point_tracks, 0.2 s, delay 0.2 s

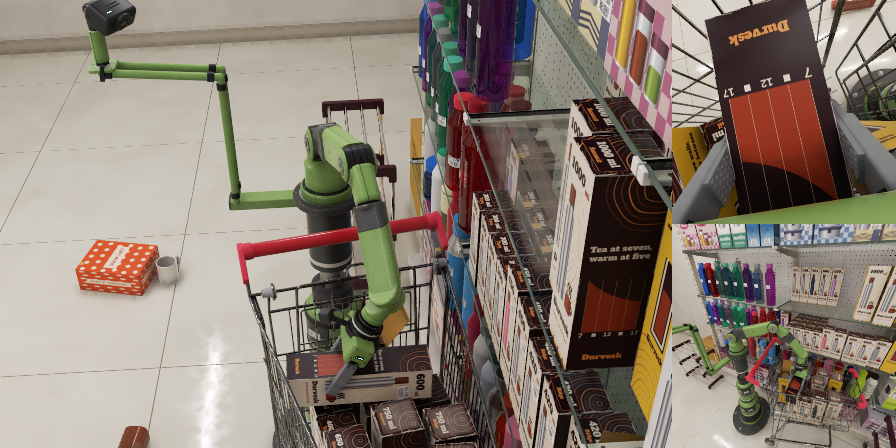R -10 315 1766, -46 75 48, -6 -56 82, 76. Camera 1523, -4 -82 -57
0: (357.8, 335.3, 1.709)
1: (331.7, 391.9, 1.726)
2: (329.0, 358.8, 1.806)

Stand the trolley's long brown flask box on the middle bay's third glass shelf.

0: (355.3, 296.5, 1.657)
1: (335.6, 356.2, 1.682)
2: (333.2, 325.9, 1.756)
